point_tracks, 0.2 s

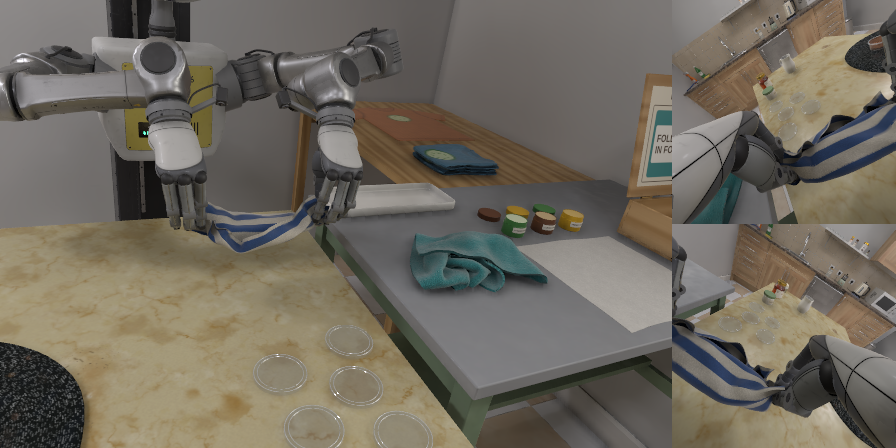R -217 -6 770, -4 88 47, 35 46 -82, 0, tips 17 40 135, 25 53 135, 6 53 135, -11 52 132. L -23 -16 848, -21 89 40, -35 -45 82, 0, tips 16 -38 135, 26 -52 135, 7 -56 137, -11 -52 132. Base. Camera 1245, 13 -89 -44
0: (186.1, 144.5, 0.714)
1: (192.8, 216.2, 0.779)
2: (194.4, 222.1, 0.762)
3: (0.017, 0.040, 0.135)
4: (0.025, 0.053, 0.135)
5: (0.006, 0.053, 0.135)
6: (-0.011, 0.052, 0.132)
10: (336.1, 145.5, 0.800)
11: (319.4, 210.7, 0.856)
12: (323.3, 215.9, 0.840)
13: (0.016, -0.038, 0.135)
14: (0.026, -0.052, 0.135)
15: (0.007, -0.056, 0.137)
16: (-0.011, -0.052, 0.132)
base: (0.000, 0.000, 0.000)

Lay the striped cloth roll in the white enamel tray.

0: (205.3, 136.1, 0.736)
1: (209.6, 205.8, 0.803)
2: (211.5, 211.5, 0.786)
3: (0.019, 0.061, 0.127)
4: (0.022, 0.041, 0.130)
5: (0.006, 0.049, 0.133)
10: (349.1, 138.5, 0.823)
11: (331.6, 201.5, 0.882)
12: (335.6, 206.6, 0.866)
13: (0.019, -0.062, 0.126)
14: (0.022, -0.040, 0.131)
15: (0.006, -0.048, 0.133)
16: (-0.011, -0.052, 0.131)
